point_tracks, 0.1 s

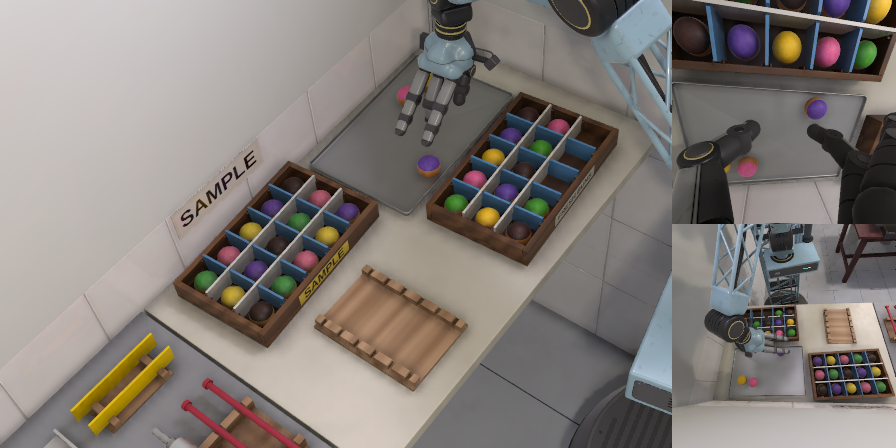R 224 -234 1974, 5 73 69, -59 57 -57, 64, tips 0 -45 176, 30 125 157, 0 42 178, -30 125 157. Base. Camera 1508, -13 -63 -77
0: (448.6, 56.0, 1.892)
1: (457.6, 95.9, 1.998)
2: (435.6, 117.1, 1.951)
3: (0.000, -0.045, 0.176)
4: (0.030, 0.125, 0.157)
5: (0.000, 0.042, 0.178)
6: (-0.030, 0.125, 0.157)
base: (0.000, 0.000, 0.000)

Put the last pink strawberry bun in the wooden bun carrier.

0: (434.6, 44.9, 1.917)
1: (443.0, 82.6, 2.026)
2: (426.7, 106.2, 1.975)
6: (-0.030, 0.124, 0.157)
